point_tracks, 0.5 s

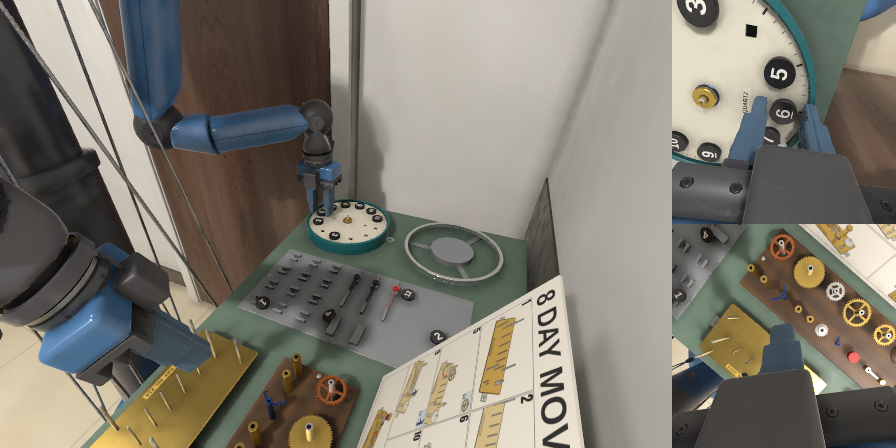R -142 127 331, 43 62 66, 43 50 -75, 0. L -36 -39 837, 3 83 56, -89 -23 39, 33. Base. Camera 477, -2 -83 -56
0: (77.6, 292.6, 0.252)
1: (189.6, 344.4, 0.338)
2: (191.7, 360.5, 0.323)
10: (317.7, 162.5, 0.770)
11: (311.4, 205.2, 0.847)
12: (330.0, 209.6, 0.827)
base: (0.000, 0.000, 0.000)

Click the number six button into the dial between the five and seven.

0: (77.8, 292.7, 0.252)
1: (189.8, 344.5, 0.338)
2: (191.9, 360.6, 0.323)
10: (318.6, 160.2, 0.767)
11: (314.8, 204.0, 0.840)
12: (326.5, 206.9, 0.828)
